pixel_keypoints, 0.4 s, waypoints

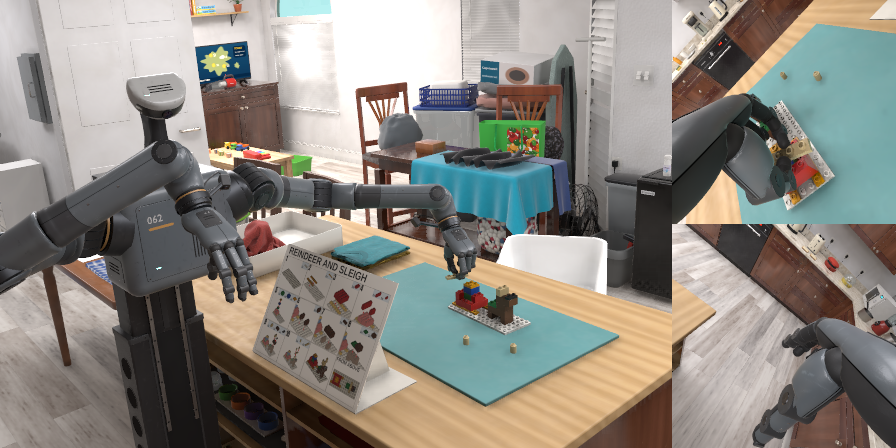R -189 102 1239, 8 95 30, 63 19 -75, 96, tips 17 -13 122, 29 106 123, 6 107 125, -18 107 121. L 344 149 1961, 7 95 30, -45 -24 86, 3, tips 17 -32 108, 25 -57 110, 6 -45 63, -13 -42 57. Base. Camera 862, -8 -95 -30

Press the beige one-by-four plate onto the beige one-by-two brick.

R385488500t500500500 L646509461644572460649573464t503484492i499516489m500500500r500500500 B500500500
